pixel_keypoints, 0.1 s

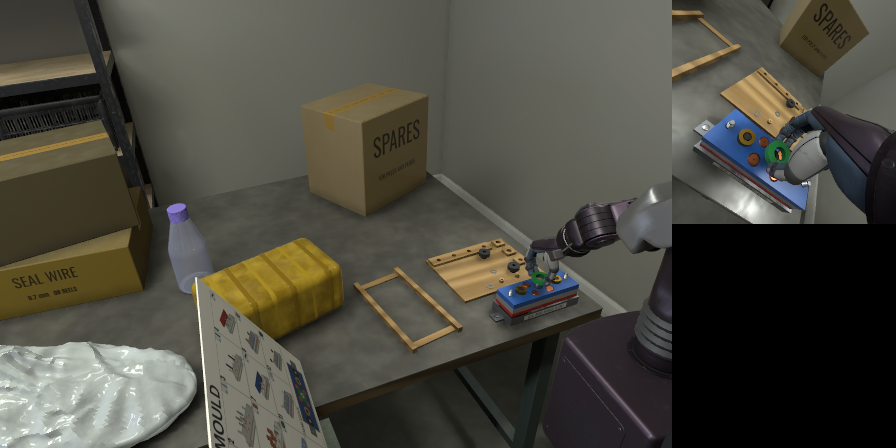R 437 110 1022, 7 85 52, -34 -47 81, 27, tips 13 19 104, 20 57 105, 5 58 105, -8 34 48, -18 34 43. Base. Camera 741, -7 -85 -52

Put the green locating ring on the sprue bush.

R711504500706581507696569495t502521494i499491497m500489496r500500501l500500500 B500500500
